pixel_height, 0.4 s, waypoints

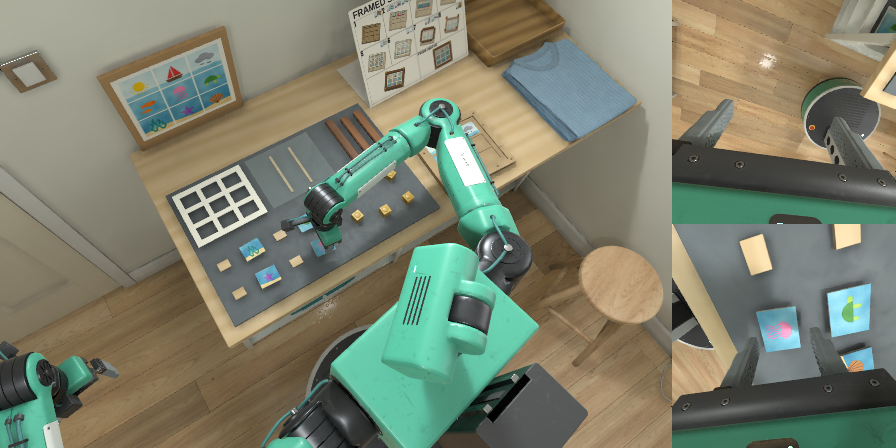R 2 1136 483, 0 100 1, -45 -1 89, 58. L -438 922 73, 0 100 0, 74 0 67, 110. Base. Camera 1188, 3 91 42, 100 -3 0

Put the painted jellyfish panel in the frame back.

R322243030500502500500 L082394266500500500500 B500500500
